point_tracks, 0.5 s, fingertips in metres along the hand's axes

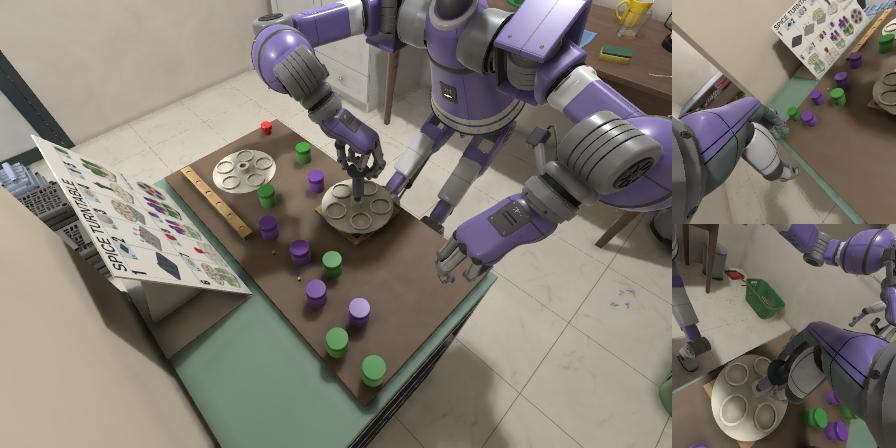R 47 -118 718, 3 62 78, 92 28 -26, 41, tips 15 18 124, 24 74 125, 6 74 125, -10 42 56. L 197 62 514, 3 62 79, 94 -29 20, 49, tips 15 -14 124, 24 -79 125, 6 -79 125, -10 -40 66. Base. Camera 652, -3 -62 -79
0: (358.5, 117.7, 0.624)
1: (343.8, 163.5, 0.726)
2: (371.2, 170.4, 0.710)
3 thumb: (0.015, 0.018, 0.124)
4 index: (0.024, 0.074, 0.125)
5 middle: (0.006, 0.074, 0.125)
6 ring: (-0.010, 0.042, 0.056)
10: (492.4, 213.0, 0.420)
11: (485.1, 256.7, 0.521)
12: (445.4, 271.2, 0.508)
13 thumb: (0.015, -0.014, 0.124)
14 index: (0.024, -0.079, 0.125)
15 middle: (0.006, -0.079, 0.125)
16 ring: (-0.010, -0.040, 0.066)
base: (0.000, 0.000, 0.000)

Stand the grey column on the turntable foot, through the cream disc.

0: (359.4, 122.0, 0.627)
1: (347.0, 166.4, 0.729)
2: (367.8, 172.1, 0.717)
3 thumb: (0.016, 0.034, 0.121)
4 index: (0.023, 0.066, 0.124)
5 middle: (0.006, 0.067, 0.123)
6 ring: (-0.010, 0.042, 0.057)
10: (492.7, 212.9, 0.420)
11: (485.2, 256.7, 0.521)
12: (445.7, 271.1, 0.507)
